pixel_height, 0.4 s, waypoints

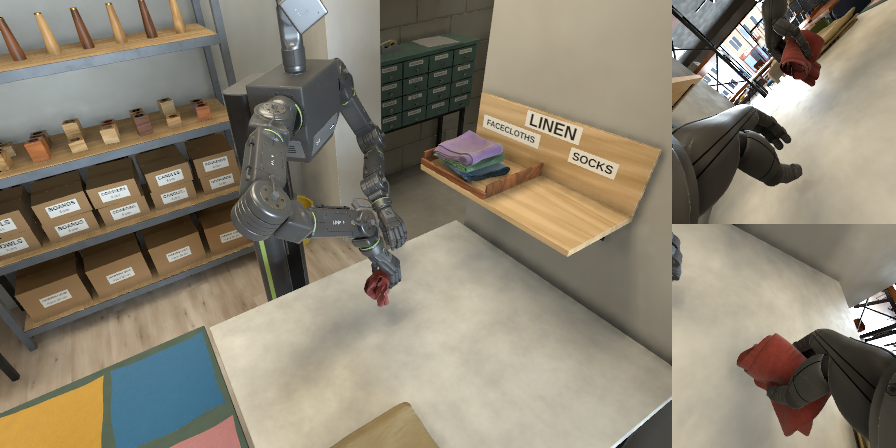R 70 781 810, -21 98 4, 96 21 -21, 22, tips 13 22 104, 17 56 105, 4 57 105, -11 52 102, -23 53 92. L 113 817 1004, 10 96 -25, -36 27 89, 29, tips 13 -18 105, 18 -60 106, 3 -60 105, -11 -62 102, -23 -62 92. Base. Camera 907, -4 58 81, 100 8 0

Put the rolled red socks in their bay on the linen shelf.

R381278127500500500498t499502500i500499499m500501500r500500500l500500500 L389243091500500500499t500500500m500500500l500500500 B563542533
